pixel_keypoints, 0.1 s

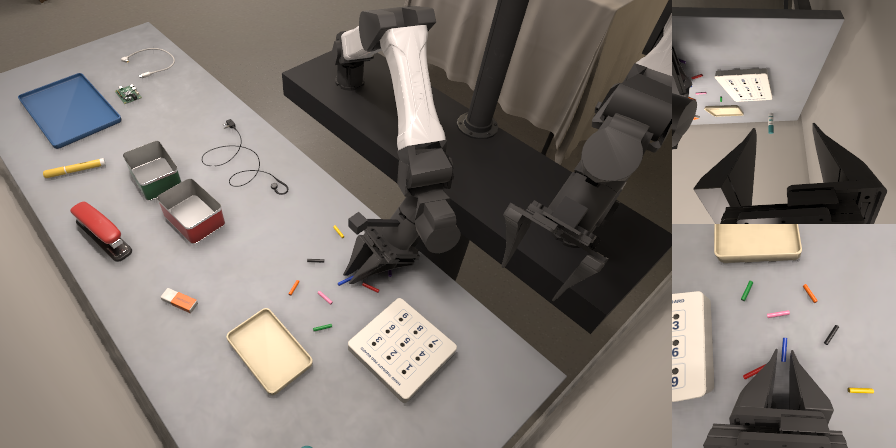R 28 90 886, -50 74 45, -49 -67 55, 17. L 270 73 686, -49 84 23, 73 54 -43, 75. Camera 751, 1 -64 -77

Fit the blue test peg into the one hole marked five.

R551501499518582504512569494 L745466500
